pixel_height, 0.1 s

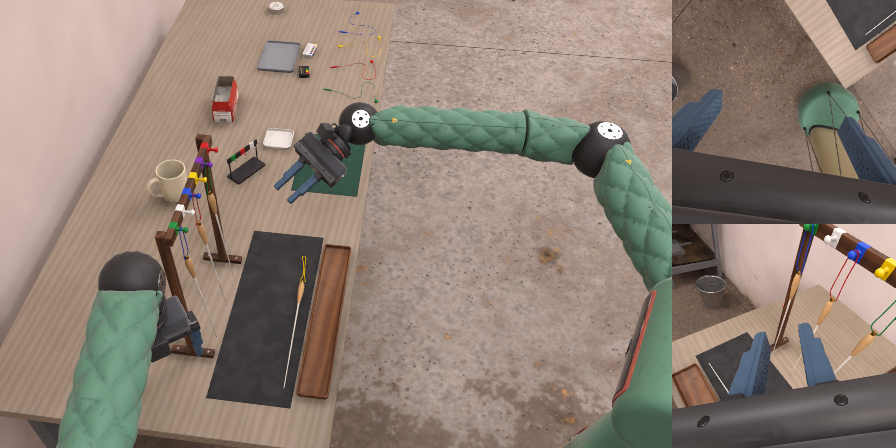R -103 1010 1003, -73 39 -57, -69 -39 61, 28. L -277 959 570, 0 100 0, 87 0 50, 110. Camera 1398, 0 74 67, 100 0 0

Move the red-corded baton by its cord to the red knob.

R262193370474512505500 L161362440500500500500
